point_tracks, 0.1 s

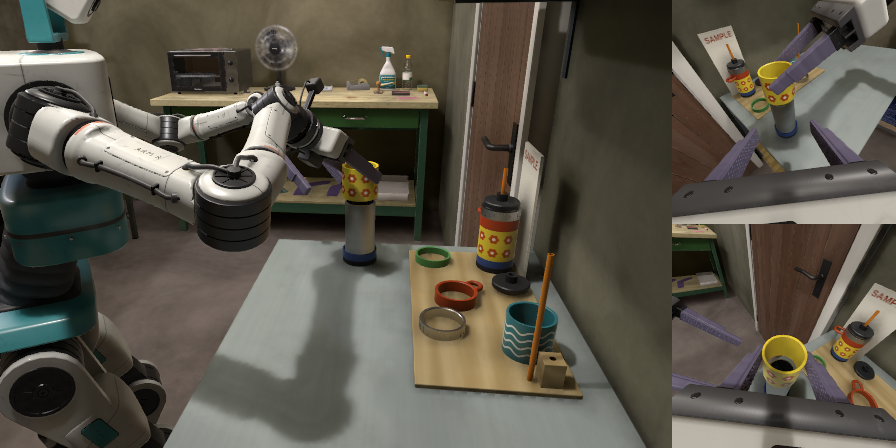R 50 -106 1021, 59 33 74, 70 27 -67, 73. L -29 -93 1114, 58 74 -34, -72 27 -64, 95. Camera 489, -1 -93 -38
0: (324.0, 145.5, 0.933)
1: (343.2, 167.1, 1.052)
2: (376.1, 176.0, 0.991)
10: (292.7, 144.9, 1.155)
11: (302.8, 187.4, 1.077)
12: (340.5, 176.2, 1.151)

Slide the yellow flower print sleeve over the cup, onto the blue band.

0: (324.3, 150.4, 0.935)
1: (343.7, 171.5, 1.054)
2: (375.8, 180.4, 0.994)
